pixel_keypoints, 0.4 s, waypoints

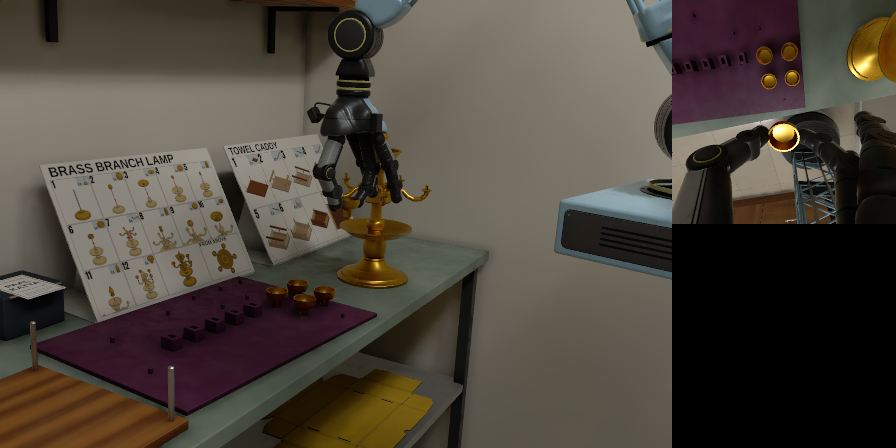R 22 -49 1277, -5 97 22, 70 -13 70, 35, tips 0 -31 175, 30 100 175, 0 27 178, -30 98 175. Camera 476, 5 -97 -23

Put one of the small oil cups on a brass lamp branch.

R515271499505374502522372494t500514496i500500500m500479493r500496502
